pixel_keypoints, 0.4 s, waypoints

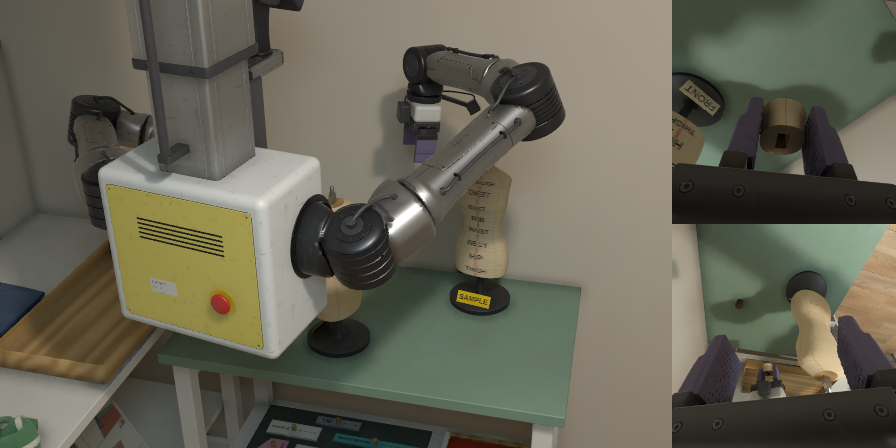R 166 -154 1827, -6 89 45, 15 46 -88, 86. L -179 14 1979, 3 87 49, -22 -48 85, 36. Base. Camera 1126, -4 -89 -46

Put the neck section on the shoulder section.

R587300500 L426396472436465470424481474
